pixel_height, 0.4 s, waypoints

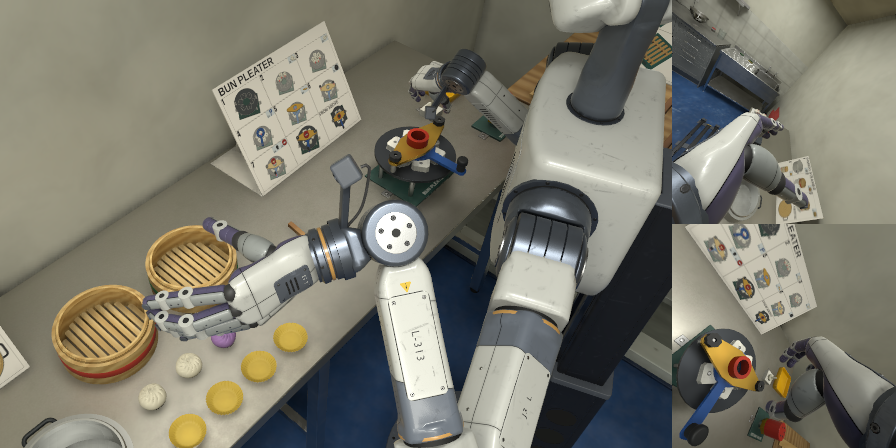R 270 948 1264, 33 87 38, -76 0 65, 62, tips 15 8 124, 24 86 126, 6 85 125, -10 40 66, -21 39 60. L -137 553 440, -90 22 37, 37 -4 93, 96, tips 15 12 123, 21 -106 124, 4 -106 125, -13 -107 122, -28 -104 102. Base. Camera 1220, 3 74 67, 100 -4 0

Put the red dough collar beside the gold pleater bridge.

done
